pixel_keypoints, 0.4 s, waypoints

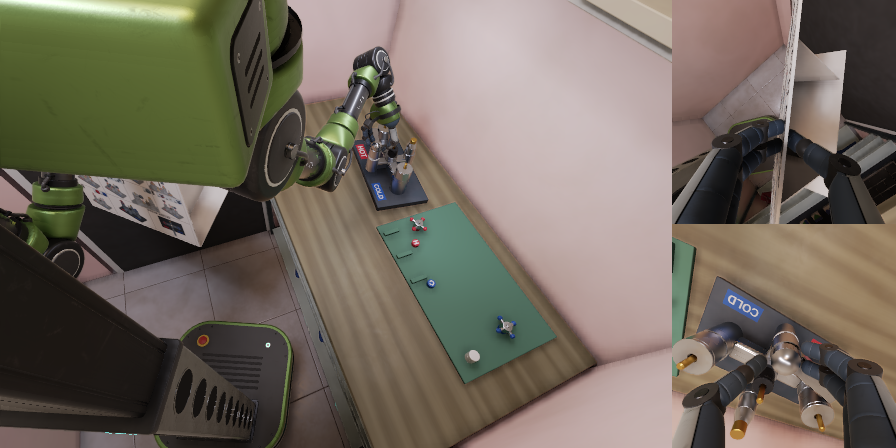R 130 -249 1004, -8 56 82, -77 -56 31, 36, tips 0 -27 145, 12 27 146, -12 26 146. L -563 -189 800, -36 54 76, 35 -67 65, 0, tips 0 7 144, 12 -6 146, -12 -7 146. Base. Camera 1671, 8 -56 -82

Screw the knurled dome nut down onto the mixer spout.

R548331500548383506533376494t500502500i500498500m500498500 L265326498278382499271388499t500475485i500522487m500523487 B500500500
